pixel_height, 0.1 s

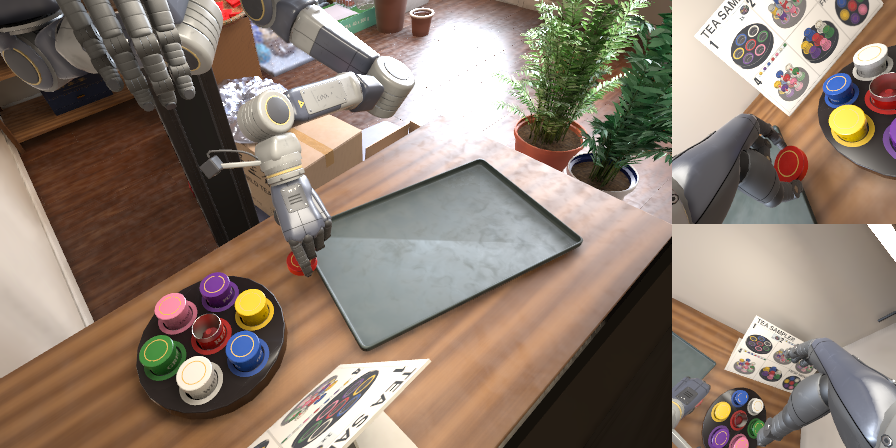R -174 155 364, 0 100 0, 49 0 -87, 96, tips 15 -12 123, 21 106 124, 4 106 125, -13 107 122, -28 104 102. L -98 527 422, 2 100 -2, -39 3 92, 30, tips 16 -15 125, 16 -76 125, 6 -45 63, -10 -43 56, -22 -42 51. Base. Camera 624, -5 73 69, 100 8 0

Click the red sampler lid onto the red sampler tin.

R161062469500500500500 L274272097499509500485t501482497i502518497m500500500r500500500l500500500 B500500500
